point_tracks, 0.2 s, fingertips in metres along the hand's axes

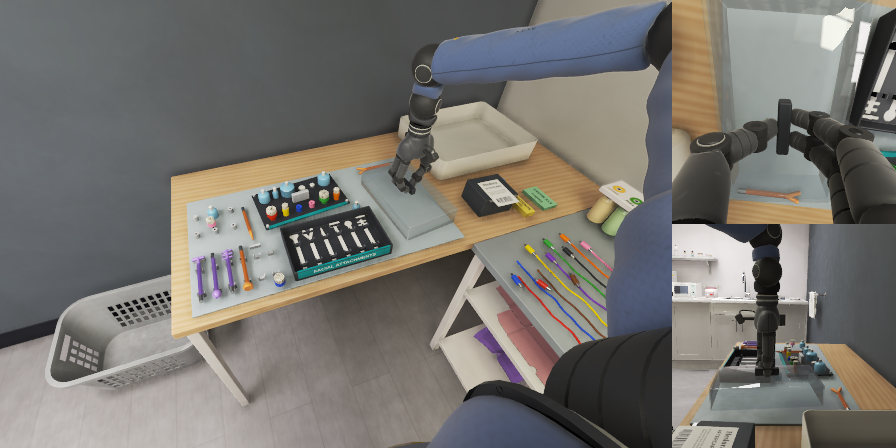R 225 -128 1007, 0 68 73, -91 30 -29, 10, tips 0 -17 176, 15 15 178, -15 15 178. Camera 759, 0 -68 -73
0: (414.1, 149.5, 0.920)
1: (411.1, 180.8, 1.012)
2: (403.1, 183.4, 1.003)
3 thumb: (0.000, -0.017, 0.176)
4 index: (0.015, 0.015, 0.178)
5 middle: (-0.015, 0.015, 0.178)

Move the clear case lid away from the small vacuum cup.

0: (418.3, 151.1, 0.913)
1: (413.6, 182.9, 1.003)
2: (408.2, 184.6, 0.998)
3 thumb: (0.000, 0.004, 0.166)
4 index: (0.015, -0.002, 0.170)
5 middle: (-0.015, -0.002, 0.171)
